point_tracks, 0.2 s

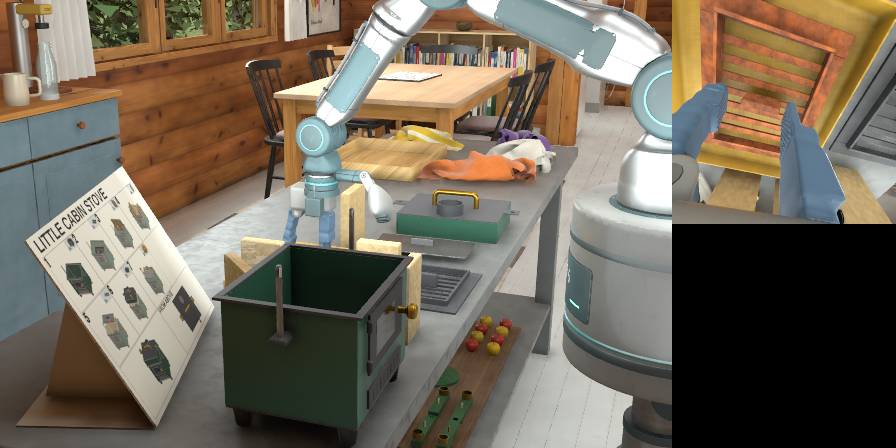R -28 69 1652, 0 96 29, 93 11 -35, 66. Base. Camera 590, 0 -96 -29
0: (320.5, 199.4, 1.617)
1: (300.7, 255.7, 1.667)
2: (341.1, 261.2, 1.637)
base: (0.000, 0.000, 0.000)

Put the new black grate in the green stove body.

0: (334.0, 186.5, 1.603)
1: (313.8, 243.8, 1.653)
2: (354.7, 249.0, 1.623)
